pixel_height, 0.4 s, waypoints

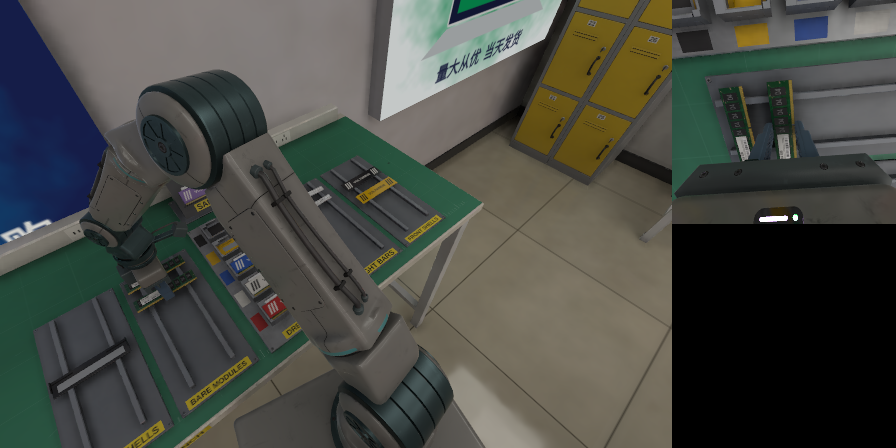R -378 645 371, 1 100 0, 64 0 -77, 30. Base. Camera 674, 0 76 65, 100 0 0

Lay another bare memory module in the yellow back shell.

R183263061501500499491
